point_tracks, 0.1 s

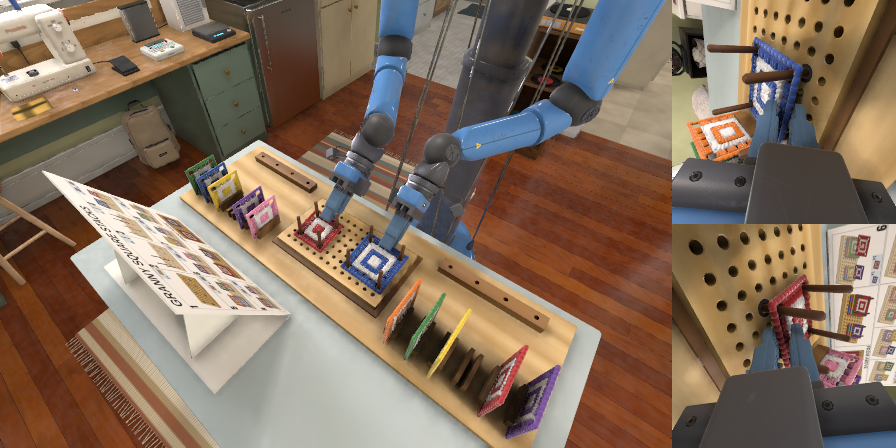R -14 -19 764, -49 87 11, -43 -12 -90, 16. L 115 42 710, -48 87 11, 42 12 90, 16. Base. Camera 634, -2 -64 -77
0: (354.2, 169.6, 0.751)
1: (332.2, 216.0, 0.780)
2: (325.4, 213.7, 0.748)
10: (416.0, 193.7, 0.696)
11: (390.0, 242.6, 0.726)
12: (385.5, 241.6, 0.694)
base: (0.000, 0.000, 0.000)

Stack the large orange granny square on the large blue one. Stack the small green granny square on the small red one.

0: (351.7, 167.4, 0.734)
1: (333.7, 214.3, 0.781)
2: (326.0, 214.3, 0.750)
10: (414.3, 191.2, 0.682)
11: (391.2, 240.2, 0.728)
12: (385.5, 241.3, 0.697)
